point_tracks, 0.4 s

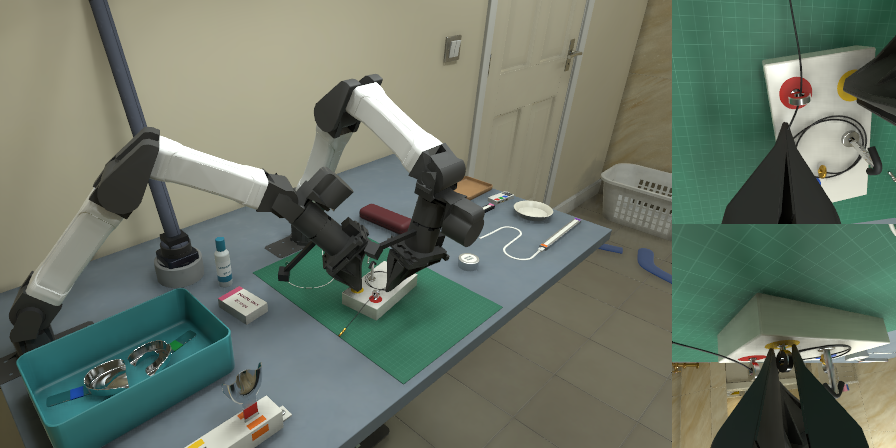R 39 120 985, 71 60 37, -7 -46 88, 13. L 104 121 960, -19 85 50, -53 -52 68, 0. Camera 617, 0 -88 -48
0: (310.5, 248.3, 0.941)
1: (355.5, 288.3, 0.971)
2: (353.7, 278.7, 1.000)
10: (404.8, 233.8, 0.901)
11: (385.5, 282.6, 0.967)
12: (391.7, 288.9, 0.954)

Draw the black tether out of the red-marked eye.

0: (310.5, 248.2, 0.941)
1: (355.2, 286.7, 0.975)
2: (354.0, 280.0, 0.996)
10: (415.6, 227.0, 0.921)
11: (395.9, 275.9, 0.986)
12: (402.1, 281.8, 0.972)
